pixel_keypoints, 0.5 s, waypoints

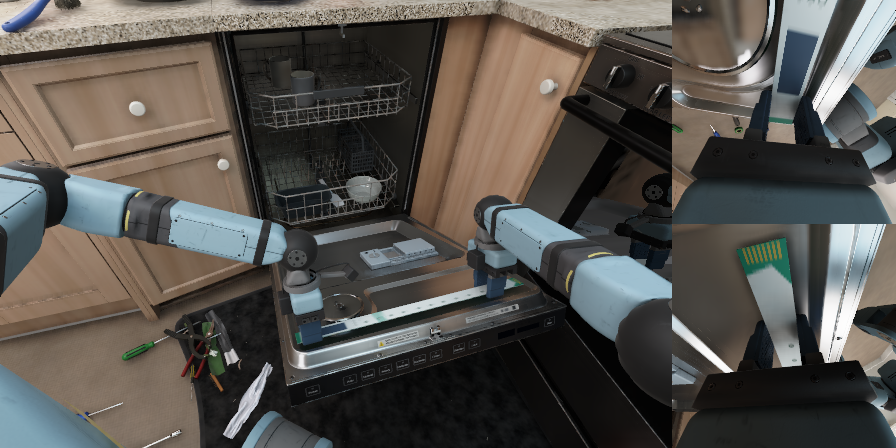R 343 141 743, 9 94 33, 27 30 -92, 31. L -51 209 651, 11 93 34, 26 30 -92, 31. Camera 1092, 0 -74 -67

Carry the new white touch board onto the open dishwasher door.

R655520502641583511661604495 L465581503474665526472656483
